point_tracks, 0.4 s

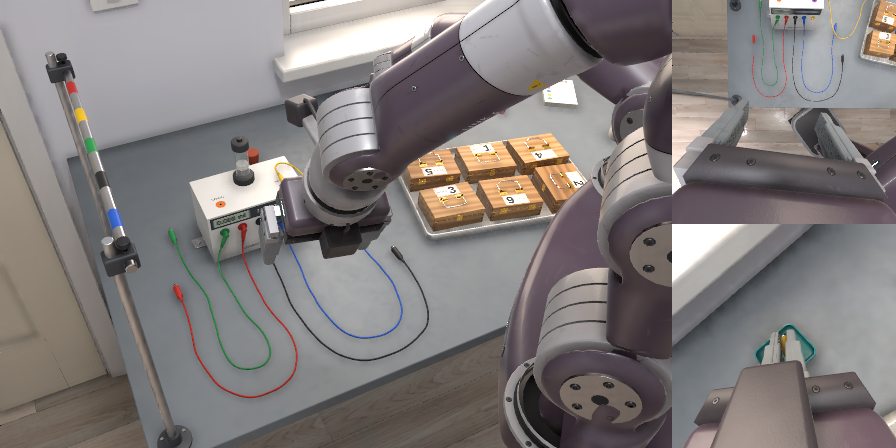R 126 -274 1438, 10 5 99, 99 11 -10, 10. L -22 19 700, -19 37 91, 96 -14 25, 94. Base. Camera 850, 1 -72 -69
0: (391.3, 85.4, 1.319)
1: (385.1, 98.7, 1.440)
2: (398.6, 99.9, 1.437)
10: (335.6, 194.4, 0.591)
11: (364.9, 232.7, 0.715)
12: (262.7, 248.4, 0.686)
base: (0.000, 0.000, 0.000)

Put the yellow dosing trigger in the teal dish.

0: (388.5, 91.9, 1.335)
1: (383.3, 104.5, 1.455)
2: (395.3, 105.6, 1.452)
